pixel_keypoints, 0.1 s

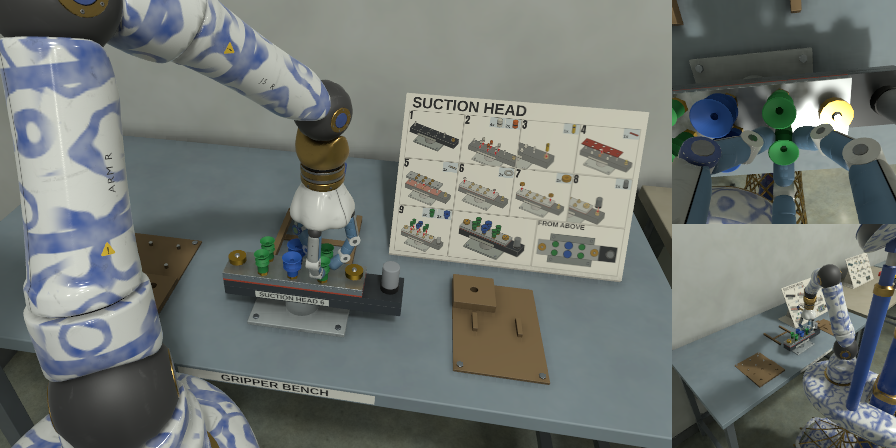R -20 60 805, -2 80 60, 71 43 -56, 17, tips 0 -17 146, 15 8 146, -14 8 146. Base. Camera 1494, 1 -81 -59

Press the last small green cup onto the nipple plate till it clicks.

R486461502476547503496568500t500499500i501501500m499501500
